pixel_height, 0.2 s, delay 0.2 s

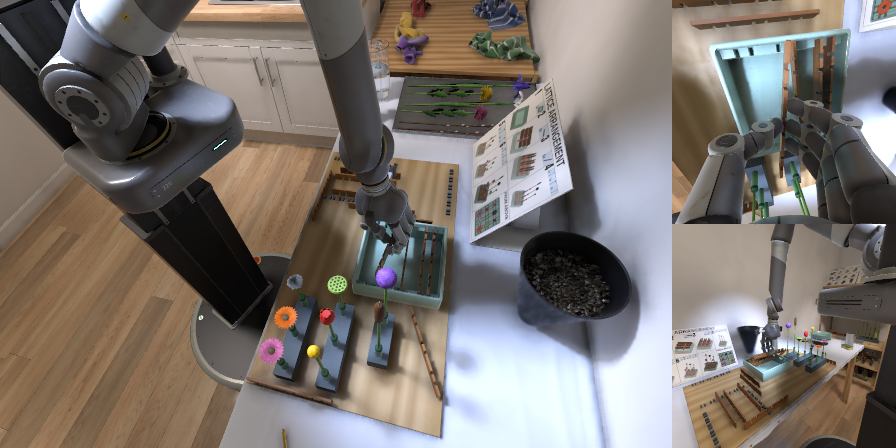R 65 692 456, 18 98 -9, 89 -20 -41, 0, tips 0 -13 175, 30 11 178, 0 11 178, -30 11 178. Base. Camera 835, -8 80 59, 100 10 0

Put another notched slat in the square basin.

R395242115502479500499t500509496i500496499m500495498r500496498 B500500500
